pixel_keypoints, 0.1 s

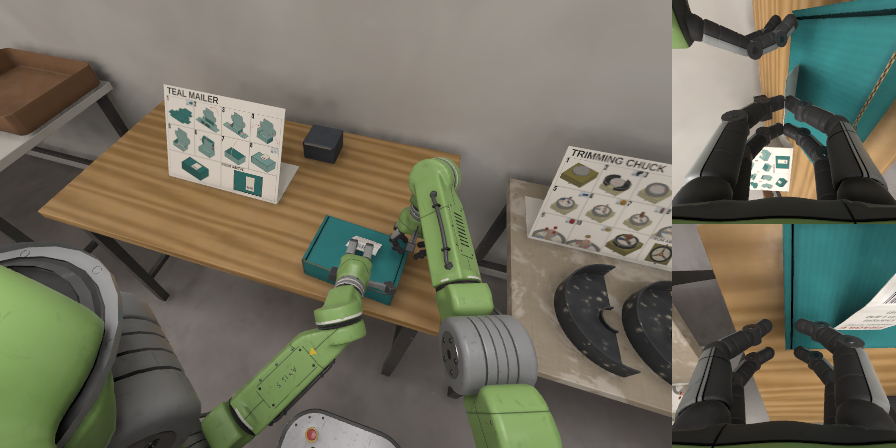R 190 58 800, 2 56 83, -92 -31 23, 24, tips 19 -20 147, 18 20 147, -18 20 147, -18 -20 146. L 59 65 762, 21 -41 89, -15 88 44, 0, tips 18 6 146, 18 -5 146, -18 -6 146, -18 5 146. Base. Camera 1584, 0 -60 -80

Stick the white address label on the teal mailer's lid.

R583492500584538499564528501i500500500m500500500r500501500 L515576487524539488525528487t500488494i500518490m500517491r500483491 B500500500
